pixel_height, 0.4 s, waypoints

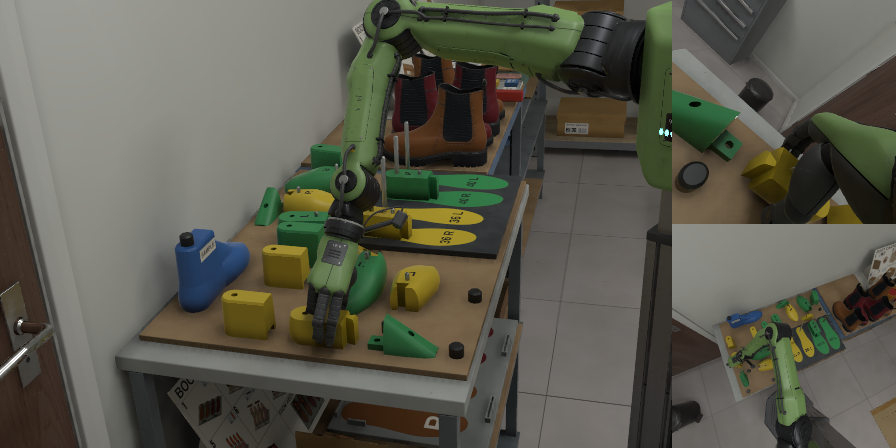R -51 702 1179, -16 99 6, -31 0 -95, 66, tips 15 7 124, 24 88 126, 7 87 125, -10 40 66. Base. Camera 746, -3 41 91, 100 7 0

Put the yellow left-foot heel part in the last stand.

R332328036500500500501t500500500i500500500m500500500r500500500 B500500500
